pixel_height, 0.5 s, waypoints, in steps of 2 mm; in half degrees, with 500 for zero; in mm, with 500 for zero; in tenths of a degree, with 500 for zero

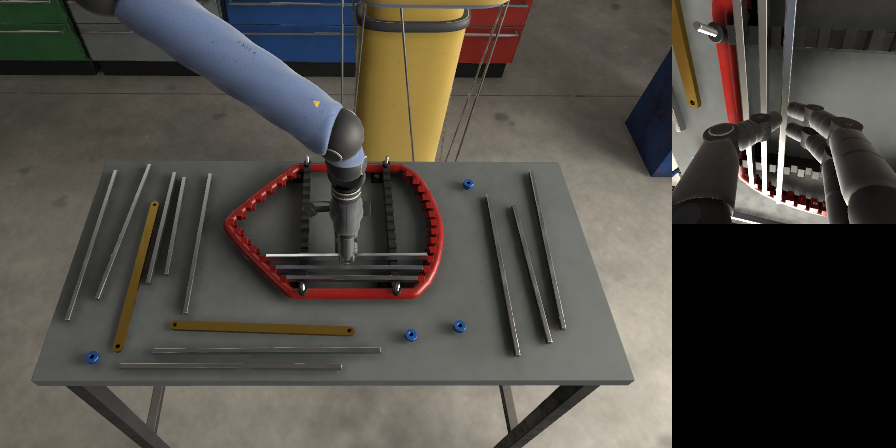R 34 982 633, 3 99 -14, 0 14 99, 4, tips 0 -14 175, 15 13 177, -15 13 177. Base. Camera 1881, 1 81 59, 100 -1 0

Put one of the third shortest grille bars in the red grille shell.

R345251449500500500503t500499500i500501500m500502500 B500500500
